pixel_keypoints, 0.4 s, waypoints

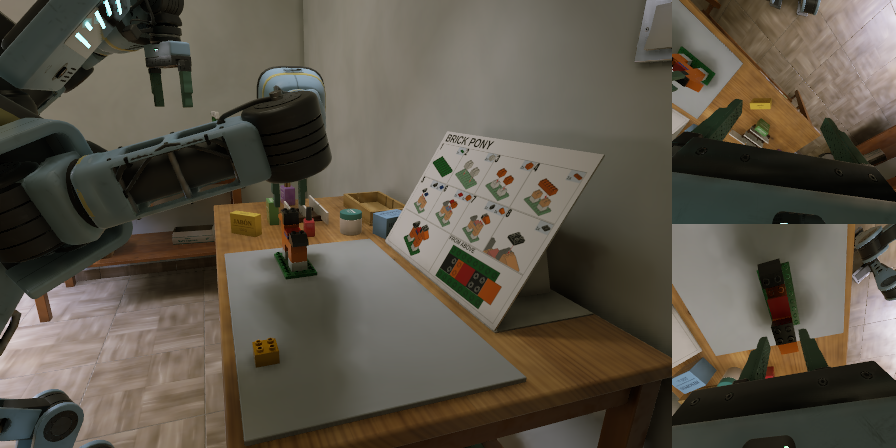R -96 -50 851, 0 96 29, -95 9 -29, 41. L -368 -276 928, 0 95 30, -77 -19 61, 110. Base. Camera 347, 0 -95 -30

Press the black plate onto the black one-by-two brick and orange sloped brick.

R451375500461462495445463505 L330231500 B500500500
